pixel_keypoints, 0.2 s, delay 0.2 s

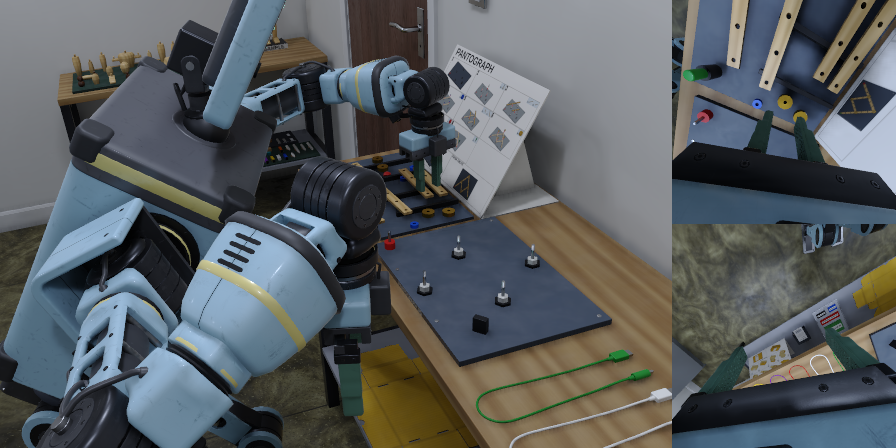R 19 157 784, 8 88 47, 3 -48 88, 110. L 196 -88 1504, 8 87 48, 86 -31 41, 31. Base. Camera 744, -8 -87 -48

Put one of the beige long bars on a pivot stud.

R508573500516771500516656500 L558341548569413545549421548 B500500500
